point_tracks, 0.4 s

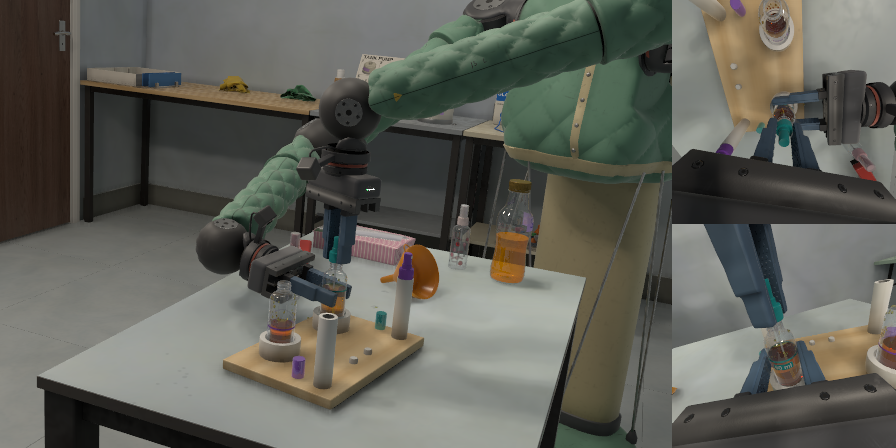R -1 103 1130, 85 32 -41, -48 18 -86, 35. L 2 42 1116, -9 97 25, -64 -24 73, 20. Base. Camera 449, 9 -96 -25
0: (268.2, 264.8, 1.179)
1: (343.4, 288.1, 1.154)
2: (325.5, 298.0, 1.107)
10: (343.7, 170.9, 1.086)
11: (327.4, 248.0, 1.131)
12: (345.2, 255.5, 1.101)
base: (0.000, 0.000, 0.000)

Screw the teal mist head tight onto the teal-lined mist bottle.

0: (268.3, 265.3, 1.179)
1: (342.9, 289.0, 1.153)
2: (326.2, 298.2, 1.108)
10: (342.4, 172.1, 1.088)
11: (323.6, 251.7, 1.118)
12: (347.2, 254.0, 1.117)
